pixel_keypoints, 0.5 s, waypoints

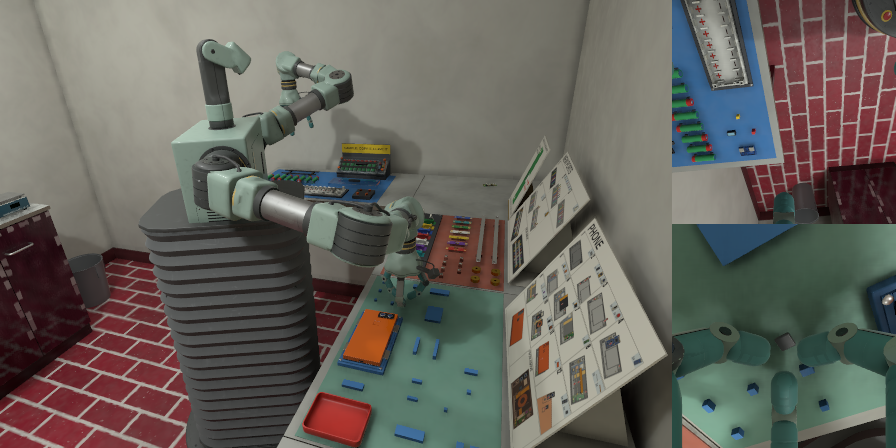R 174 196 1065, 6 91 41, -97 14 -17, 20, tips 0 -18 132, 15 9 132, -16 9 133. L -171 -383 1647, 6 91 41, 4 41 -91, 142, tips 0 82 147, 71 -41 147, -71 -41 147. Base. Camera 1450, -6 -91 -42

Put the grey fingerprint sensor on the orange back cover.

R566560505572617505560621507t500500501i501499500m500500500 L453309500456362500458350500 B500500500
